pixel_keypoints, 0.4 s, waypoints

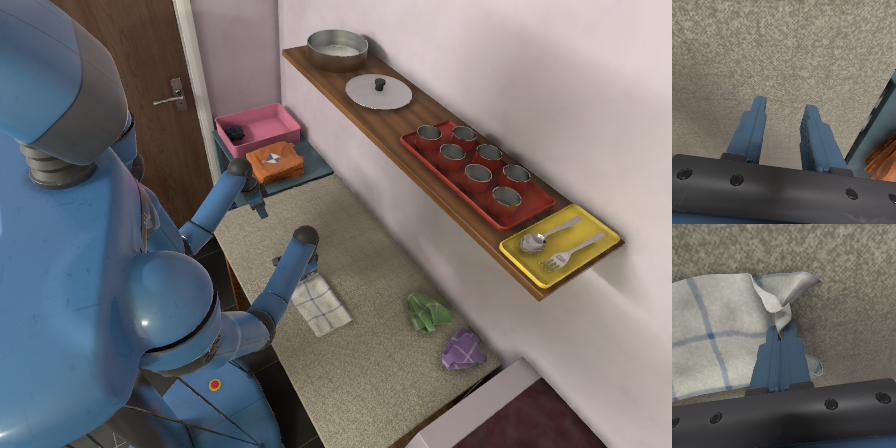R -115 175 1312, -12 60 79, -53 -71 46, 3. L -266 -48 1388, 14 55 82, -38 -74 56, 35. Base. Camera 1147, 7 -66 -75

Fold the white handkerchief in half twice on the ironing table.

R475557462471581473469576468 L415448500 B500500500
